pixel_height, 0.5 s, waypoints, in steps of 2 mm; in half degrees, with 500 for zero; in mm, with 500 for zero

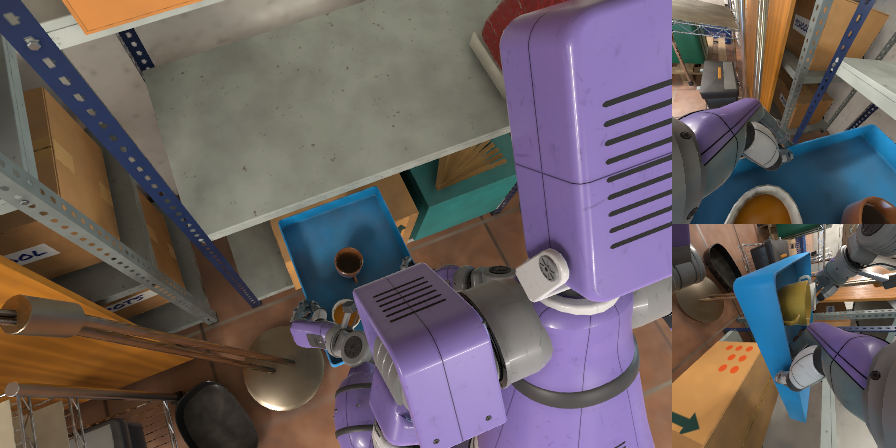R 167 1051 299, -26 70 66, -93 0 -37, 0, tips 15 40 124, 21 52 125, 4 52 125, -12 53 122. L -78 1043 210, -8 73 68, 96 -13 25, 0, tips 15 -38 123, 22 -50 124, 4 -51 124, -13 -50 121. Camera 1702, -1 93 36, 100 1 0

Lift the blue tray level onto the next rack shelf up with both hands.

R422281325500500500501t503532484i498482491m501489494r501497499 L314319330500500499500t505469484i497515492m501507496r502509496
